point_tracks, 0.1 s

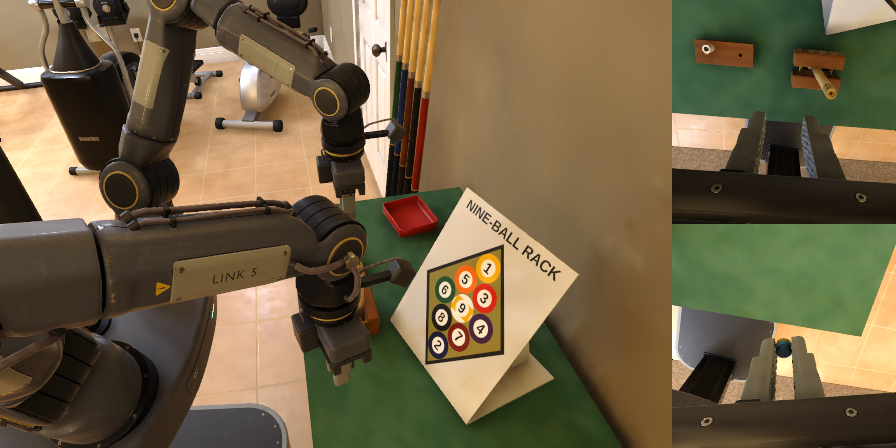R 3 187 615, 7 78 62, 39 55 -74, 12. L 20 -20 835, 6 78 62, 14 61 -78, 30. Base. Camera 732, -7 -78 -62
0: (330.1, 305.6, 0.540)
1: (332.3, 358.4, 0.626)
2: (342.1, 377.7, 0.603)
10: (343.2, 152.3, 0.760)
11: (348.8, 220.5, 0.815)
12: (344.4, 203.5, 0.854)
base: (0.000, 0.000, 0.000)

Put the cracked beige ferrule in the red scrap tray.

0: (329.0, 311.8, 0.534)
1: (333.1, 368.2, 0.615)
2: (339.3, 380.5, 0.601)
10: (350.5, 179.1, 0.746)
11: (356.4, 246.9, 0.800)
12: (351.5, 228.7, 0.839)
